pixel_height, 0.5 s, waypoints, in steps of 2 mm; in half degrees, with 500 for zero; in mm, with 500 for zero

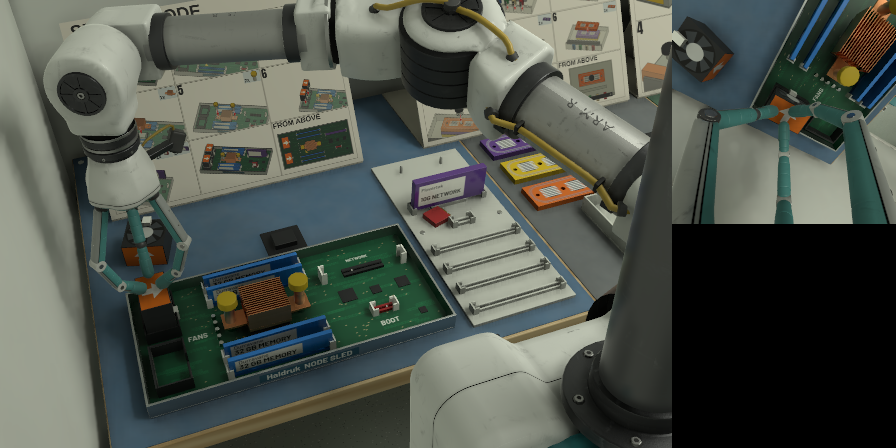R -249 651 632, 0 100 -1, 34 -1 -94, 15, tips 0 -15 198, 12 7 197, -12 7 197. Camera 1575, -1 66 75, 100 2 0

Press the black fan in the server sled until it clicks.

R149282461501500500507t500498502i504501502m497502502
